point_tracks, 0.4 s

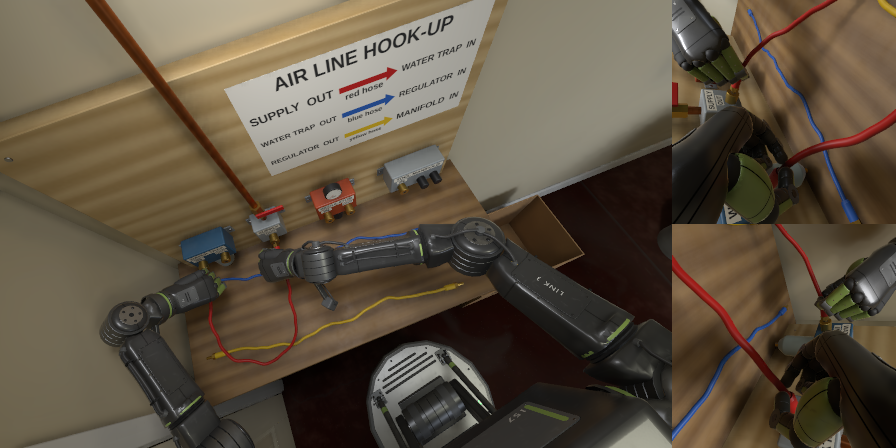R -143 91 776, -11 -22 97, -91 41 -1, 0, tips 17 35 107, 18 55 109, 6 44 74, -10 41 66, -22 39 60. L -324 161 766, -18 -3 98, -94 31 -16, 0, tips 18 -36 107, 19 -55 109, 6 -43 74, -10 -40 66, -22 -39 60. Base. Camera 854, -11 -40 -91
0: (276.1, 276.4, 0.660)
1: (283.2, 256.4, 0.777)
2: (276.1, 259.5, 0.776)
3: (0.017, 0.035, 0.107)
4: (0.018, 0.055, 0.109)
5: (0.006, 0.044, 0.074)
6: (-0.010, 0.041, 0.066)
7: (-0.022, 0.039, 0.060)
10: (195.1, 299.3, 0.648)
11: (204.2, 287.5, 0.764)
12: (212.1, 284.8, 0.767)
13: (0.018, -0.036, 0.107)
14: (0.019, -0.055, 0.109)
15: (0.006, -0.043, 0.074)
16: (-0.010, -0.040, 0.066)
17: (-0.022, -0.039, 0.060)
base: (0.000, 0.000, 0.000)

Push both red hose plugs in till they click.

0: (276.1, 276.2, 0.661)
1: (283.2, 256.2, 0.777)
2: (276.2, 259.4, 0.777)
3: (0.020, 0.053, 0.096)
4: (0.022, 0.038, 0.097)
5: (0.006, 0.044, 0.071)
6: (-0.010, 0.041, 0.063)
7: (-0.021, 0.039, 0.057)
10: (195.1, 299.2, 0.648)
11: (204.2, 287.4, 0.764)
12: (212.1, 284.7, 0.767)
13: (0.018, -0.035, 0.106)
14: (0.020, -0.047, 0.106)
17: (-0.021, -0.039, 0.060)
base: (0.000, 0.000, -0.001)
